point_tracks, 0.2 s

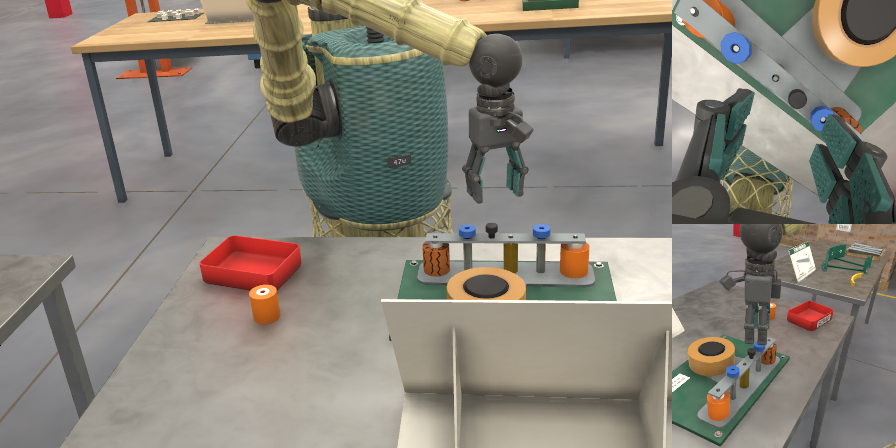R 286 -67 1389, 9 89 45, -98 17 -14, 63. Camera 754, -10 -89 -44
0: (494.3, 122.6, 1.335)
1: (515.7, 182.1, 1.395)
2: (472.0, 189.5, 1.383)

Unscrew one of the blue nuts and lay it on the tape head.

0: (525.0, 126.0, 1.318)
1: (541.8, 187.0, 1.376)
2: (505.4, 193.2, 1.366)
